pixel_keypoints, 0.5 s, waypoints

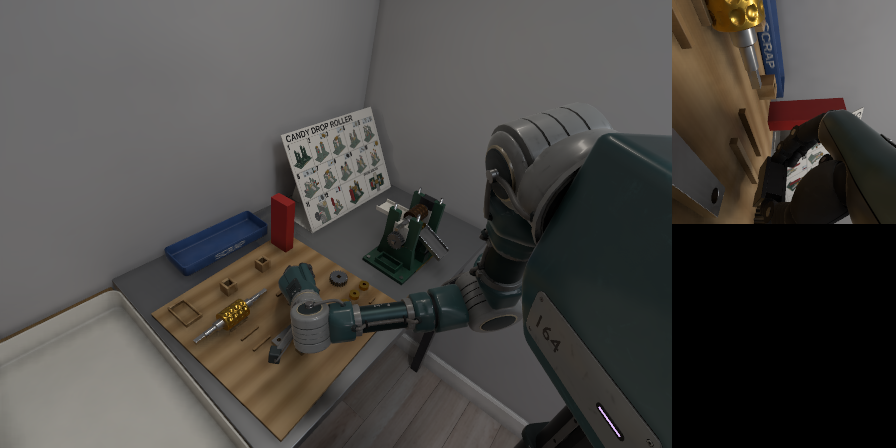R -69 150 866, 29 14 95, -69 -65 31, 35, tips 15 19 125, 24 64 126, 7 74 125, -10 40 66, -21 39 60. Base. Camera 703, 11 -79 -60

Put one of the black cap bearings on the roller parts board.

R482563503478595501476572497t501513497i499492498m499495498r500500498l500500498 B500500500
